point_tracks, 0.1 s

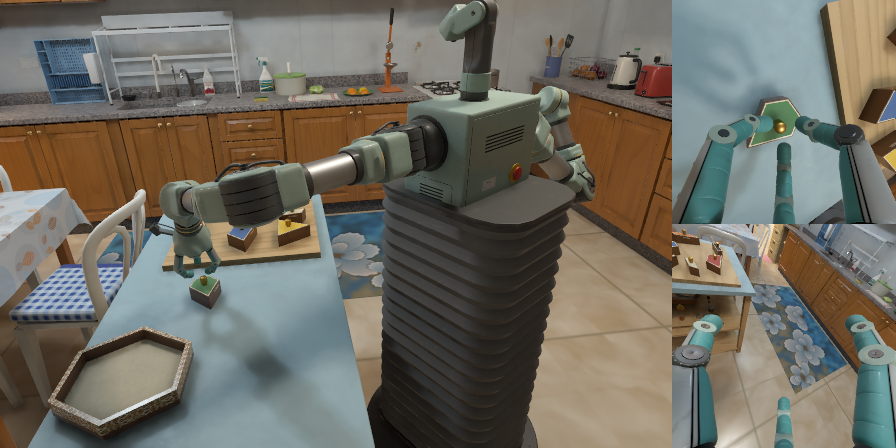R 484 -336 1509, -76 18 62, 56 -30 77, 142, tips 0 -82 147, 71 41 147, -71 41 147. L -346 109 1113, -9 68 73, -31 -71 63, 31, tips 0 23 147, 20 -12 147, -21 -12 147. Base. Camera 665, -4 -90 -43
0: (512.5, 112.7, 1.435)
1: (469.1, 127.4, 1.447)
2: (484.1, 121.5, 1.572)
3: (0.000, -0.082, 0.147)
4: (0.071, 0.041, 0.147)
5: (-0.071, 0.041, 0.147)
10: (190.3, 235.0, 1.026)
11: (196.3, 258.8, 1.129)
12: (198.7, 274.4, 1.097)
13: (0.000, 0.023, 0.147)
14: (0.020, -0.012, 0.147)
15: (-0.021, -0.012, 0.147)
base: (0.000, 0.000, 0.000)

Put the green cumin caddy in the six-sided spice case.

0: (512.6, 112.7, 1.435)
1: (469.2, 127.4, 1.447)
2: (484.2, 121.6, 1.572)
10: (195.0, 239.8, 1.037)
11: (200.5, 262.9, 1.140)
12: (203.0, 278.6, 1.108)
